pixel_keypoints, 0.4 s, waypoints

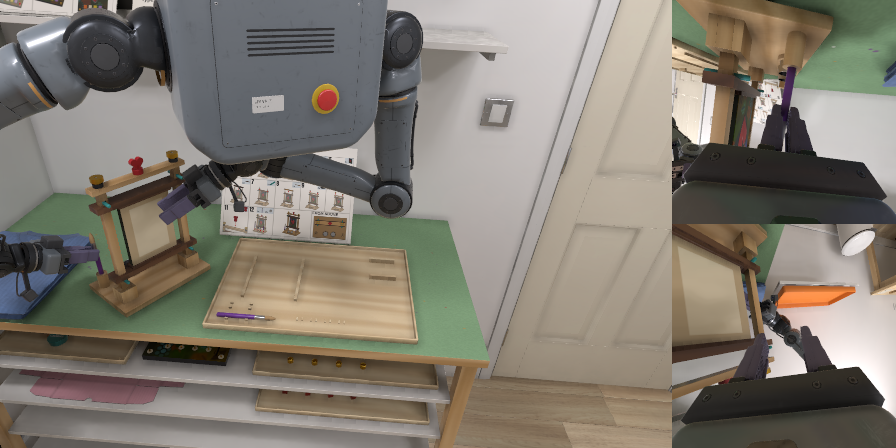R -374 -29 979, -82 57 -3, 38 49 -78, 46. L -607 73 1100, 53 -1 85, -80 -35 49, 11. Base. Camera 1593, 5 -85 -52

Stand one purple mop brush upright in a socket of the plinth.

R376433500330469500332490500 L206556509253546511262556505 B500500500
